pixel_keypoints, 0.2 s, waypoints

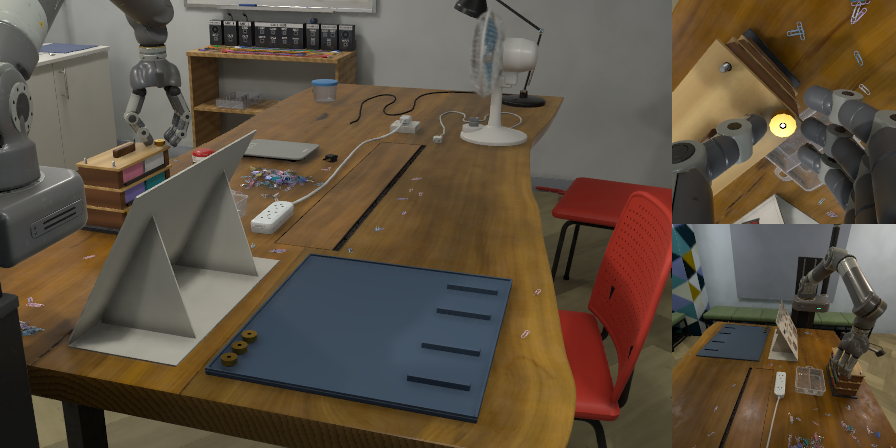R -407 -205 1778, 0 94 35, 91 -14 38, 30, tips 0 -28 176, 30 25 178, 0 26 178, -30 25 178. Base. Camera 609, 0 -94 -35

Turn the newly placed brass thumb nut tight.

R320289500311368500336365501t500499500i500500500m500500501r500500499 B500500500
